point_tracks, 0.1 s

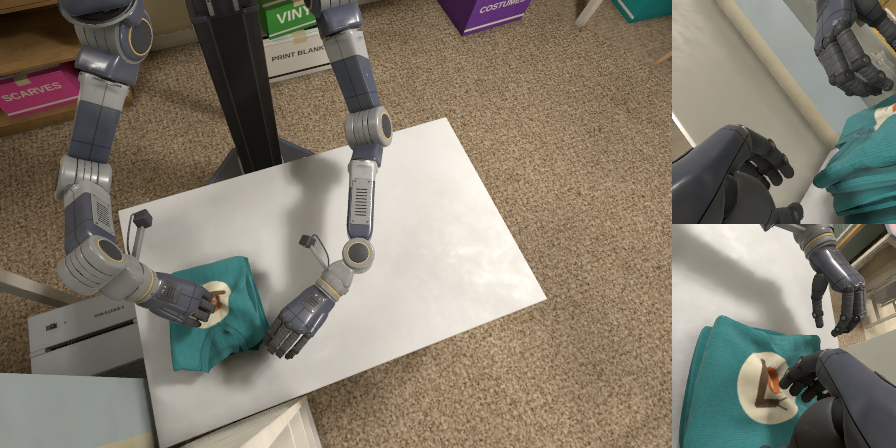R -304 151 793, -27 35 90, 95 28 17, 61, tips 15 9 125, 21 85 125, 4 86 125, -12 85 122, -27 87 110. L -120 234 807, -51 74 44, 45 -21 87, 25, tips 15 -27 124, 21 -67 125, 4 -68 125, -12 -67 121, -27 -70 109. Base. Camera 922, 4 -38 -92
0: (178.7, 285.6, 0.685)
1: (163.4, 293.1, 0.786)
2: (204.2, 302.9, 0.800)
3: (0.015, 0.009, 0.125)
4: (0.021, 0.085, 0.125)
5: (0.004, 0.086, 0.125)
6: (-0.012, 0.085, 0.122)
7: (-0.027, 0.087, 0.110)
10: (303.8, 298.9, 0.754)
11: (282.5, 332.4, 0.827)
12: (269.7, 342.8, 0.787)
13: (0.015, -0.027, 0.124)
14: (0.021, -0.067, 0.125)
15: (0.004, -0.068, 0.125)
16: (-0.012, -0.067, 0.121)
17: (-0.027, -0.070, 0.109)
base: (0.000, 0.000, 0.000)

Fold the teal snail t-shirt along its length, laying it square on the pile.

0: (170.1, 288.9, 0.669)
1: (156.7, 296.4, 0.770)
2: (196.3, 305.7, 0.784)
3: (0.015, 0.014, 0.125)
4: (0.021, 0.082, 0.125)
5: (0.004, 0.085, 0.125)
6: (-0.012, 0.084, 0.122)
7: (-0.027, 0.086, 0.110)
10: (303.8, 298.9, 0.754)
11: (282.4, 332.5, 0.827)
12: (269.7, 342.8, 0.787)
13: (0.014, -0.027, 0.124)
14: (0.021, -0.066, 0.125)
